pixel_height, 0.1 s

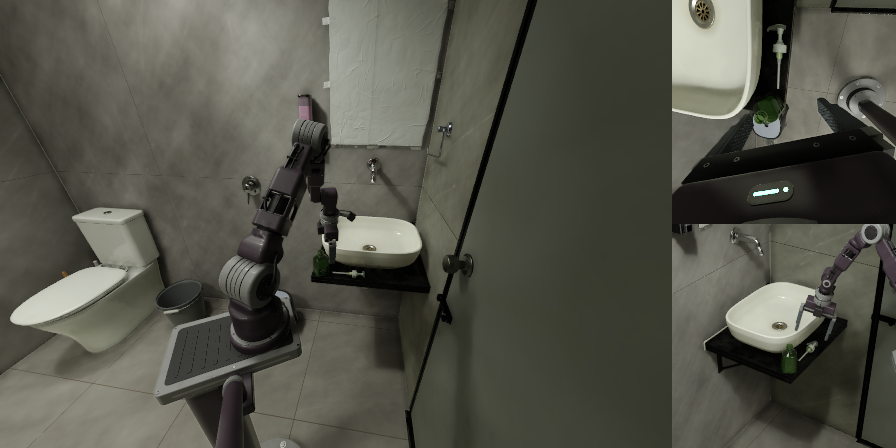R -26 507 760, -2 98 21, 18 21 -96, 110. Camera 683, 0 46 89, 100 0 0

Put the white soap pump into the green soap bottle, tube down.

R336254160508506513460
